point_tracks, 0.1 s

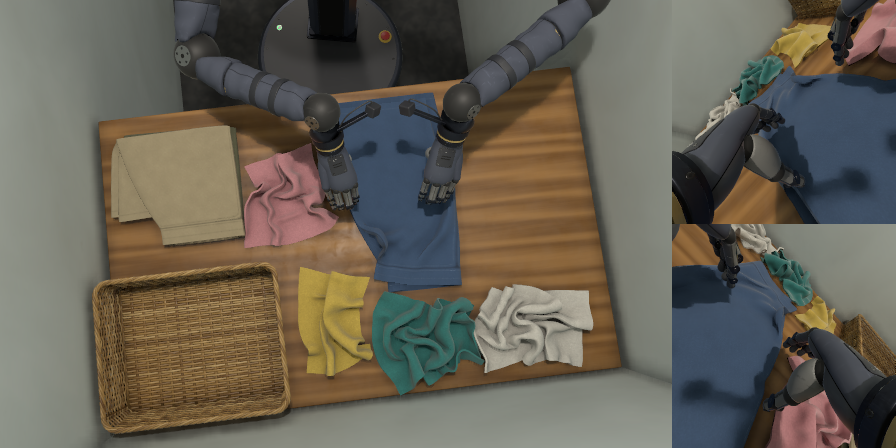R 20 -99 1116, 0 11 99, 32 94 -11, 90, tips 15 -5 125, 21 99 126, 4 99 126, -13 99 122, -28 99 105. L 209 -111 1117, -1 11 99, 16 -98 11, 89, tips 15 6 125, 21 -99 126, 4 -99 126, -13 -100 122, -28 -99 105. Base. Camera 1169, 0 -10 -100
0: (344.7, 168.3, 0.997)
1: (336.1, 157.9, 1.122)
2: (351.5, 202.4, 1.110)
3: (0.015, -0.005, 0.125)
4: (0.021, 0.099, 0.126)
5: (0.004, 0.099, 0.126)
6: (-0.013, 0.099, 0.122)
7: (-0.028, 0.099, 0.105)
10: (437.5, 162.1, 0.998)
11: (429.5, 151.6, 1.123)
12: (422.8, 197.9, 1.111)
13: (0.015, 0.006, 0.125)
14: (0.021, -0.099, 0.126)
15: (0.004, -0.099, 0.126)
16: (-0.013, -0.100, 0.122)
17: (-0.028, -0.099, 0.105)
base: (0.000, 0.000, 0.000)

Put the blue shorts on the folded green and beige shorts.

0: (353.6, 167.5, 0.997)
1: (343.4, 157.3, 1.122)
2: (360.1, 201.4, 1.110)
4: (0.021, 0.099, 0.125)
6: (-0.013, 0.100, 0.122)
7: (-0.028, 0.099, 0.106)
10: (446.2, 158.4, 0.999)
11: (436.5, 148.2, 1.124)
12: (431.5, 194.6, 1.112)
13: (0.015, 0.006, 0.124)
base: (0.000, 0.000, -0.026)
